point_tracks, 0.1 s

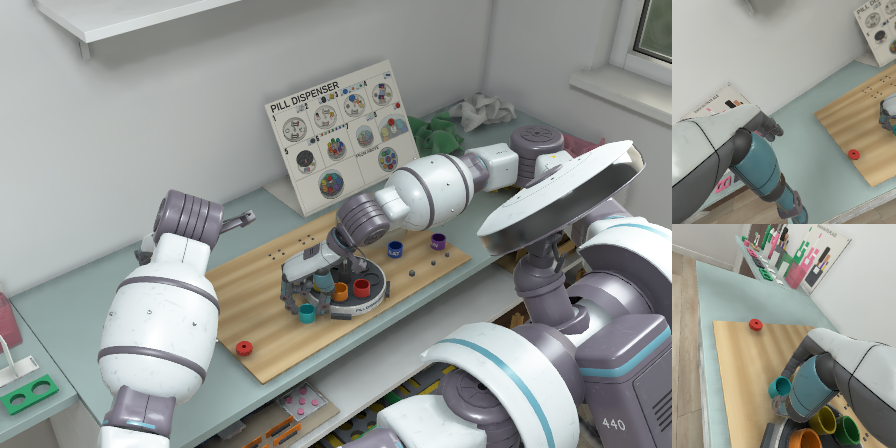R -63 178 1624, 0 81 59, -100 -5 7, 18, tips 21 31 153, 23 84 155, 9 55 92. L -267 117 1289, 0 80 59, 65 45 -61, 119, tips 22 14 152, 30 -130 154, 6 -130 154. Base. Camera 1147, 0 -80 -59
0: (304.1, 262.6, 1.553)
1: (314.3, 306.9, 1.622)
2: (296.6, 305.8, 1.625)
3: (0.021, 0.031, 0.153)
4: (0.023, 0.084, 0.155)
5: (0.009, 0.055, 0.092)
10: (167.8, 236.0, 1.218)
11: (199.4, 313.9, 1.247)
12: (156.4, 272.2, 1.332)
13: (0.022, 0.014, 0.152)
14: (0.030, -0.130, 0.154)
15: (0.006, -0.130, 0.154)
base: (0.000, 0.000, 0.000)

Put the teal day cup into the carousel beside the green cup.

0: (304.1, 261.4, 1.551)
1: (310.4, 305.6, 1.621)
2: (300.4, 305.0, 1.623)
3: (0.022, 0.040, 0.151)
4: (0.025, 0.075, 0.152)
5: (0.009, 0.054, 0.089)
